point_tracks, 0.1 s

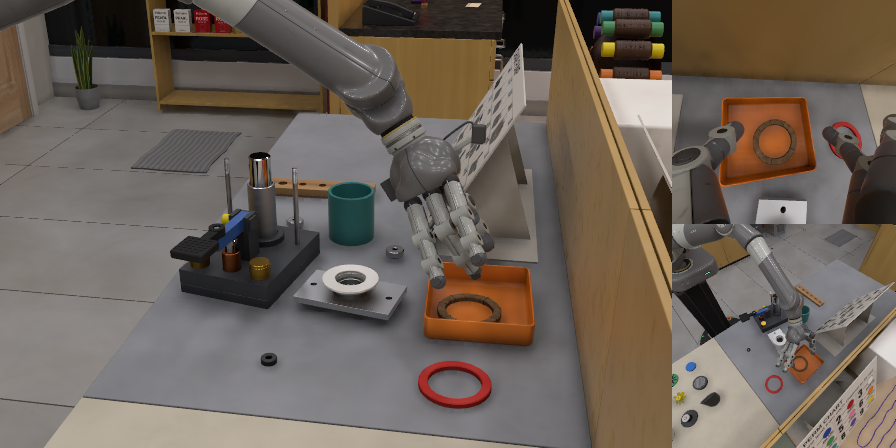R 196 37 1140, 54 84 3, -30 23 -93, 107, tips 0 -67 176, 30 124 157, 0 64 178, -30 124 158. Base. Camera 625, -2 -91 -42
0: (429.2, 177.5, 1.136)
1: (481.2, 238.5, 1.199)
2: (468.2, 262.2, 1.081)
3: (0.000, -0.067, 0.176)
4: (0.030, 0.124, 0.157)
5: (0.000, 0.064, 0.178)
6: (-0.030, 0.124, 0.158)
base: (0.000, 0.000, 0.000)

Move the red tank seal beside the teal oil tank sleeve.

0: (429.7, 172.1, 1.133)
1: (481.5, 234.0, 1.196)
2: (468.4, 256.9, 1.077)
4: (0.030, 0.125, 0.157)
